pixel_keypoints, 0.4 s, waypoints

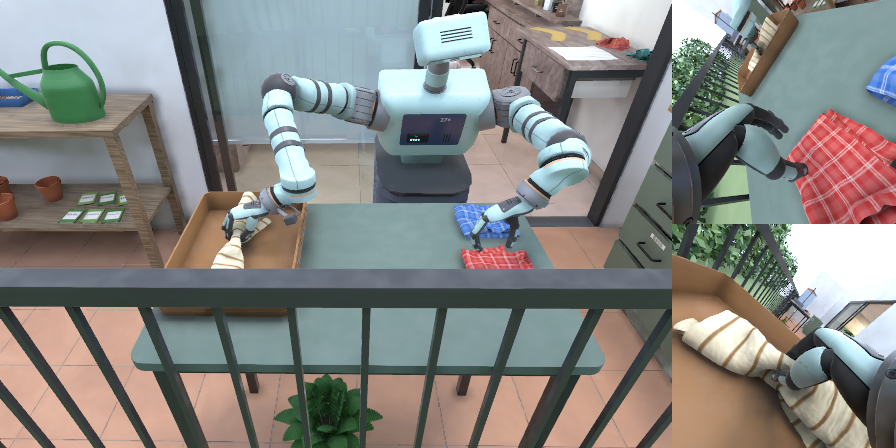R -231 39 985, -34 84 43, -94 -27 -22, 0, tips 11 34 104, 14 46 105, 4 47 105. L 329 42 889, 4 87 49, 100 -3 -3, 49, tips 13 -8 104, 17 -70 105, 3 -70 105. Base. Camera 1468, -2 -81 -59

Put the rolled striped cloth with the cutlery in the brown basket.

R419461497416528503407526504t504519491i502486494m500495498 L664450500674527500638529500t500500500i500500500m500501500 B500500500
